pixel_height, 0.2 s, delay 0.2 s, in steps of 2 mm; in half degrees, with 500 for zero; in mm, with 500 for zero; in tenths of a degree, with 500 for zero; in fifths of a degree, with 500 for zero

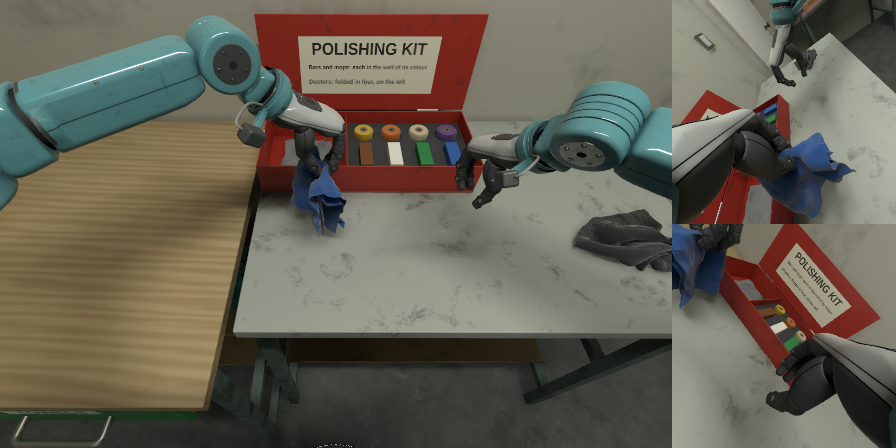R 229 400 385, 0 100 0, -26 0 97, 27, tips 15 26 125, 21 68 125, 4 68 125. L -24 364 403, 0 100 0, -91 0 -41, 0, tips 16 -43 123, 22 -55 125, 4 -53 124. Base. Head 0 52. Camera 1353, 0 78 62, 100 0 0

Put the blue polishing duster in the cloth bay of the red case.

R471191476500500500499t500501500i500500500m500500500 L316164497500474500501t502485494i498512495m501505498 B500500500
